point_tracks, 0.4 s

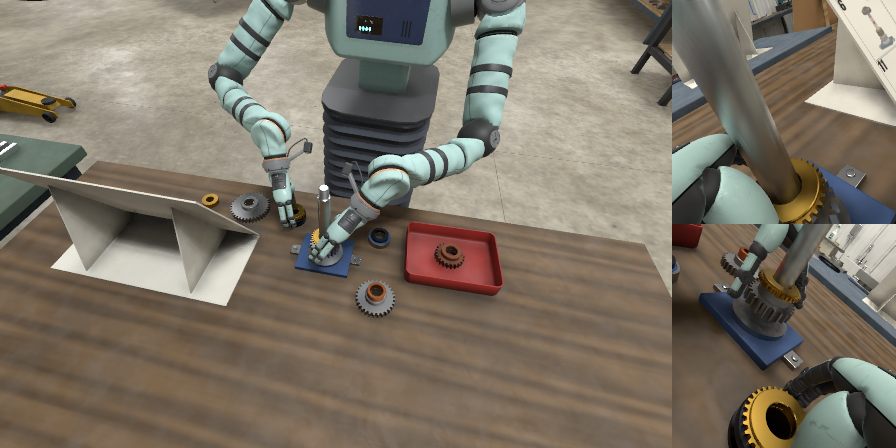R -109 -25 825, 17 65 74, -1 76 -65, 51, tips 12 8 104, 18 72 105, 3 71 105. L -23 41 725, -37 43 82, 51 -65 57, 81, tips 13 11 103, 18 -89 104, 3 -89 105. Base. Camera 625, 1 -65 -76
0: (277.6, 177.4, 0.736)
1: (293.1, 203.0, 0.849)
2: (290.5, 223.8, 0.802)
3: (0.012, 0.008, 0.104)
4: (0.018, 0.072, 0.105)
5: (0.003, 0.071, 0.105)
10: (346.5, 217.7, 0.626)
11: (336.4, 226.8, 0.754)
12: (312.3, 257.8, 0.697)
13: (0.013, 0.011, 0.103)
14: (0.018, -0.089, 0.104)
15: (0.003, -0.089, 0.105)
base: (0.000, 0.000, 0.000)

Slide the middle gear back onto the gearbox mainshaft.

0: (277.2, 174.7, 0.730)
1: (292.5, 203.0, 0.838)
2: (290.5, 219.4, 0.801)
3: (0.016, 0.042, 0.096)
4: (0.017, 0.048, 0.101)
5: (0.004, 0.060, 0.103)
10: (370.6, 221.0, 0.593)
11: (357.3, 231.3, 0.721)
12: (333.9, 264.1, 0.663)
13: (0.013, 0.010, 0.103)
15: (0.003, -0.090, 0.105)
